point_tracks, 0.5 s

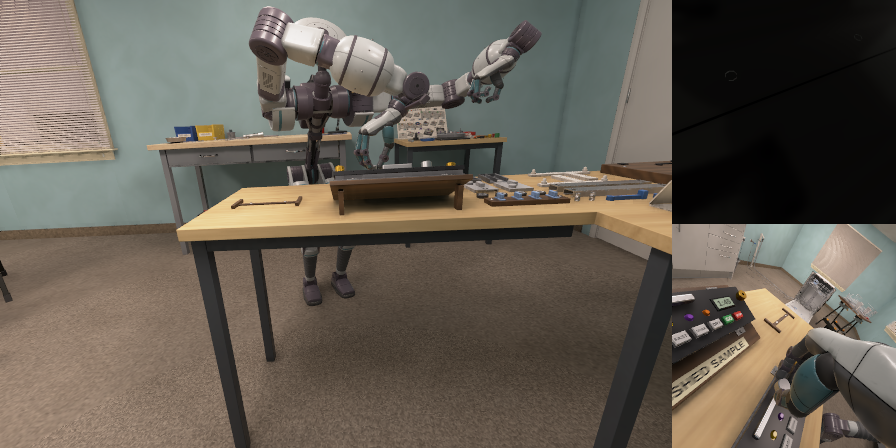R 123 -191 956, 0 95 32, -99 5 -14, 15, tips 22 42 152, 34 76 154, 8 77 154. L 596 -485 1218, 6 95 32, 100 -5 -3, 4, tips 25 -41 134, 26 -75 135, 9 -54 93. Base. Camera 969, -5 -95 -31
0: (375.5, 122.5, 0.918)
1: (379.2, 162.4, 0.958)
2: (368.6, 162.7, 0.953)
3: (0.022, 0.042, 0.152)
4: (0.034, 0.076, 0.154)
5: (0.008, 0.077, 0.154)
10: (486.2, 69.4, 1.179)
11: (486.0, 102.2, 1.217)
12: (480.1, 102.6, 1.218)
13: (0.025, -0.041, 0.134)
14: (0.026, -0.075, 0.135)
15: (0.009, -0.054, 0.093)
base: (0.000, 0.000, 0.000)

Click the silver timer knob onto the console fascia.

0: (408.8, 125.2, 0.930)
1: (409.2, 164.5, 0.969)
2: (403.9, 164.9, 0.961)
3: (0.025, 0.067, 0.143)
4: (0.031, 0.064, 0.150)
5: (0.008, 0.065, 0.149)
10: (486.2, 69.4, 1.179)
11: (486.1, 102.3, 1.217)
12: (480.1, 102.7, 1.218)
13: (0.025, -0.040, 0.134)
15: (0.009, -0.055, 0.092)
